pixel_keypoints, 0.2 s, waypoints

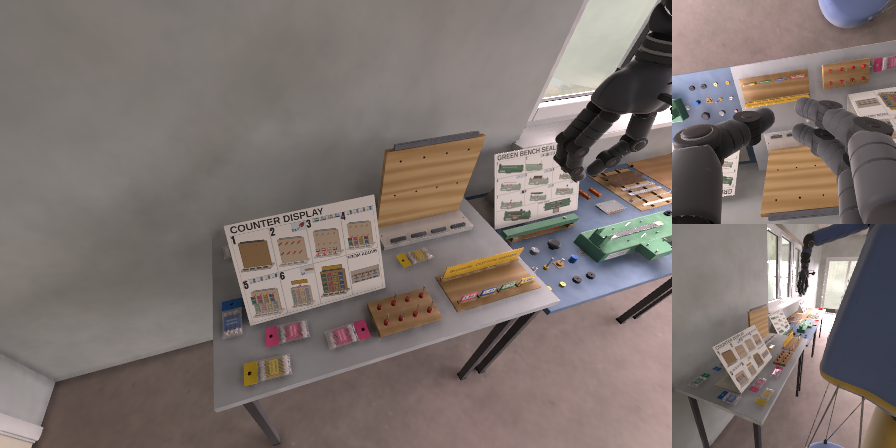R 458 -106 552, 0 71 70, -100 6 -5, 19, tips 0 -21 177, 15 20 178, -15 20 178. Base. Camera 1597, 0 -71 -70

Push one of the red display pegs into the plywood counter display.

R793315497759412498736413497t500500500i500500500m500500500 B514525487
